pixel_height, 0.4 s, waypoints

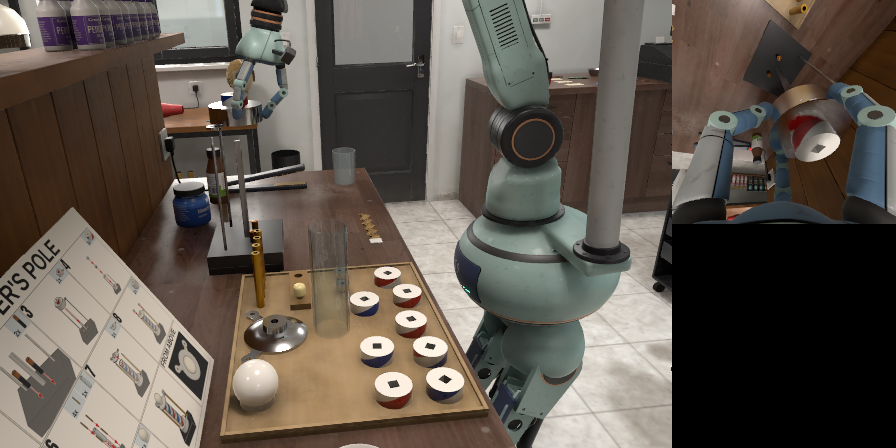R -166 178 1026, -22 97 -4, -96 -23 -15, 82, tips 0 -23 148, 56 30 148, -55 28 148. Base. Camera 494, -1 39 92, 100 3 0

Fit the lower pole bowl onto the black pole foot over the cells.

R253112308499501499485t500504499i482494501m518495500 B500500500
